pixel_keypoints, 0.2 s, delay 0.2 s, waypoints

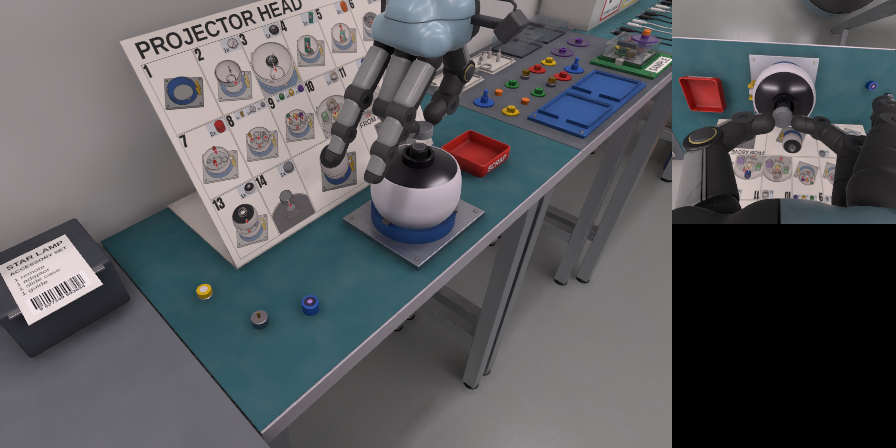R 105 -120 564, 4 75 66, -72 48 -50, 19, tips 0 -23 158, 30 116 164, 0 19 161, -30 116 164. Camera 439, -4 -75 -66

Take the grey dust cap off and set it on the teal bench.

R627194505620339497608351510t500503498i500500501m500494497r500500501
